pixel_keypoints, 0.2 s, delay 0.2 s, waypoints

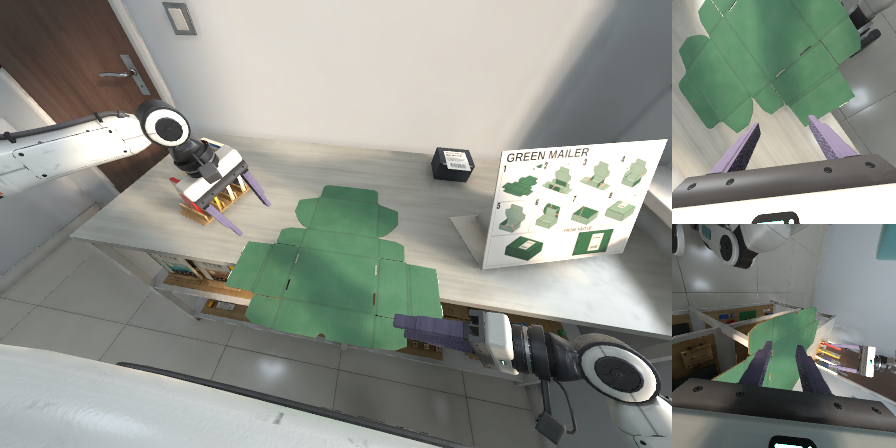R 137 201 437, -77 11 63, -54 -64 -55, 44. L -214 -21 568, 24 54 81, -60 74 -31, 90. Base. Head 11 49. Camera 1314, 0 -66 -75

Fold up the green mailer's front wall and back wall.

R628723501556691467552676444 L377436475401511469423457490 B499500500 E502499
